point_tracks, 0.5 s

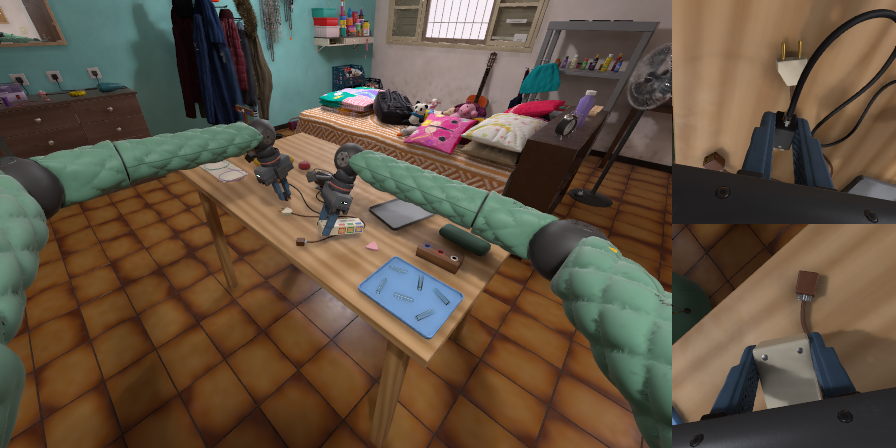R -35 8 836, -36 86 37, -33 -49 81, 44. L -169 -97 940, 22 74 64, 65 -60 47, 17. Camera 567, 0 -81 -58
0: (337.8, 188.9, 0.792)
1: (326.3, 231.3, 0.811)
2: (319.9, 220.5, 0.862)
10: (270.3, 161.5, 0.863)
11: (287.6, 190.4, 0.948)
12: (279.3, 196.5, 0.931)

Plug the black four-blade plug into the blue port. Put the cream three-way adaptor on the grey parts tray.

0: (347.1, 180.6, 0.814)
1: (327.4, 218.2, 0.837)
2: (327.9, 210.9, 0.885)
10: (275.9, 156.9, 0.841)
11: (292.7, 181.3, 0.941)
12: (288.5, 185.4, 0.935)
